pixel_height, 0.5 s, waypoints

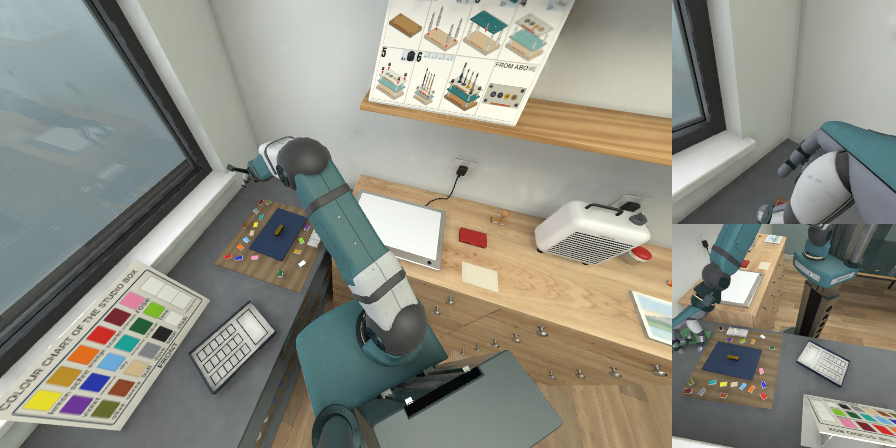R -369 634 674, -60 80 1, 2 0 100, 22, tips 15 21 124, 15 73 125, 6 43 75. Base. Camera 927, 0 81 59, 100 0 0

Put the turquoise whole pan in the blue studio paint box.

R253201168500500500501t500500501i500501500m500500500 B500500500
